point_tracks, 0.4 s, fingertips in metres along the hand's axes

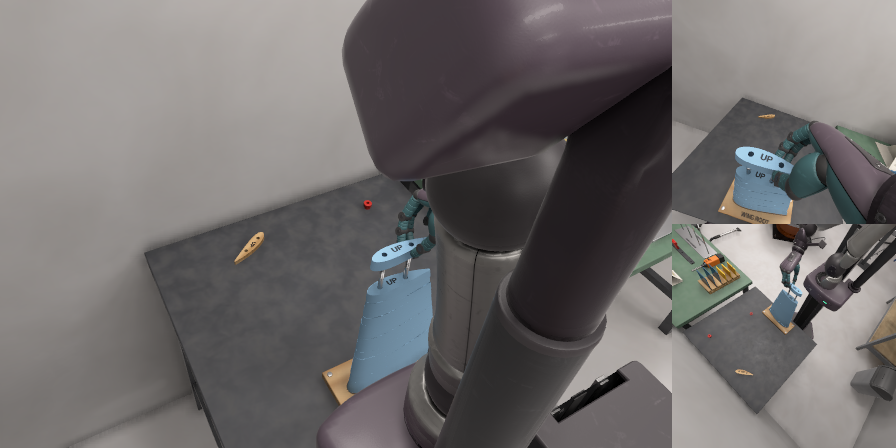R 120 32 888, -36 75 56, -41 -66 63, 15, tips 15 32 124, 24 62 125, 6 61 125, -10 43 56, -22 42 51. Base. Camera 1041, 4 -71 -71
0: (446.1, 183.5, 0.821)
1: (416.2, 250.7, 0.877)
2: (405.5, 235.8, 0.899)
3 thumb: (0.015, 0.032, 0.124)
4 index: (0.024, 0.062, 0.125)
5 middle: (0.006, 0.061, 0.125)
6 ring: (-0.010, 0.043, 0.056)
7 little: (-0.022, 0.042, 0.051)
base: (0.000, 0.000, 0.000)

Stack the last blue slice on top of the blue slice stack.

0: (444.8, 188.4, 0.827)
1: (413.1, 251.9, 0.887)
2: (406.8, 243.1, 0.900)
3 thumb: (0.019, 0.052, 0.117)
4 index: (0.022, 0.049, 0.121)
5 middle: (0.005, 0.052, 0.120)
6 ring: (-0.011, 0.042, 0.056)
